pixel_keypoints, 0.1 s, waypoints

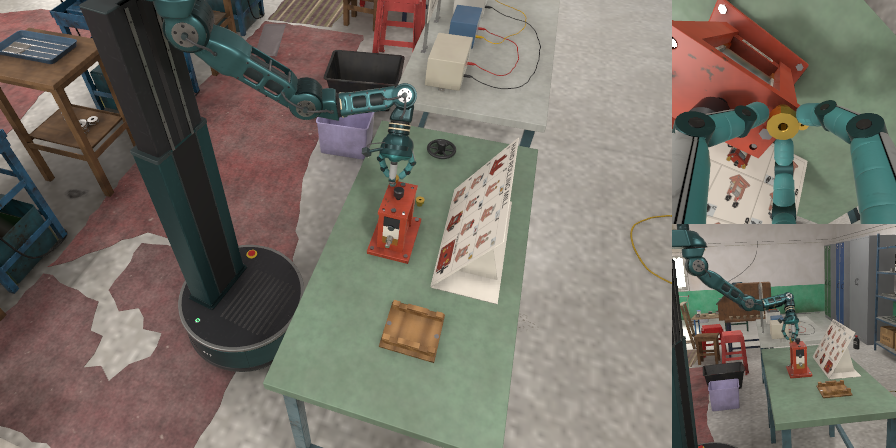R 172 -140 1488, 2 65 76, 22 -74 63, 29, tips 0 -24 152, 19 11 152, -20 11 152. Base. Camera 1233, -2 -66 -75

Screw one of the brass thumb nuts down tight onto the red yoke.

R559381500559434502553422497t500500500i500500500m501500500 B499500501
